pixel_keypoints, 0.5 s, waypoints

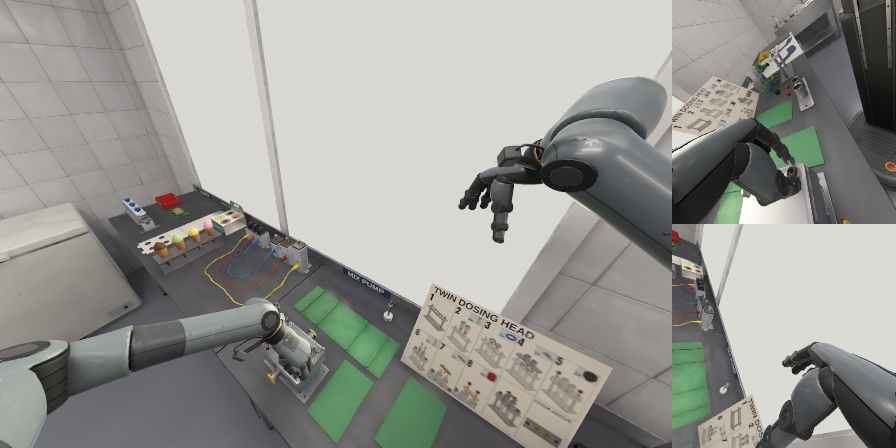R 292 -12 448, 0 84 55, 4 -55 83, 96, tips 17 -13 122, 29 106 123, 6 107 125, -18 107 121. L -109 418 637, 0 83 55, -94 -18 27, 10, tips 21 -28 124, 25 -65 125, 6 -44 75, -13 -40 66. Base. Camera 835, 0 -84 -55

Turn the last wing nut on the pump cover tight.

R669401504660515504631469503 L456681500456715491464715506t483497496i500505498m500500500r500500500 B500500500
